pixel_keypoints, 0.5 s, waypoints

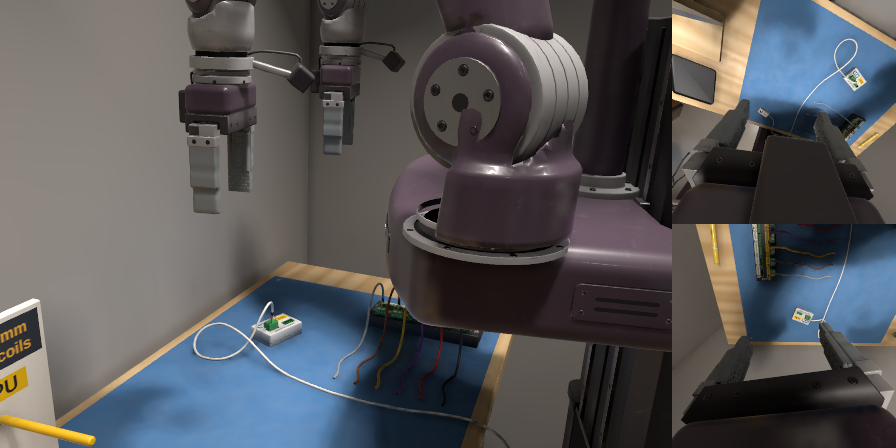R 5 -135 992, -3 96 29, -19 28 -94, 94. L -129 -38 701, -3 96 29, 19 -28 94, 94. Base. Camera 493, 2 -96 -29

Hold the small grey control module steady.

R497267502502371502489387502 L377296503398437503361471503 B500500500
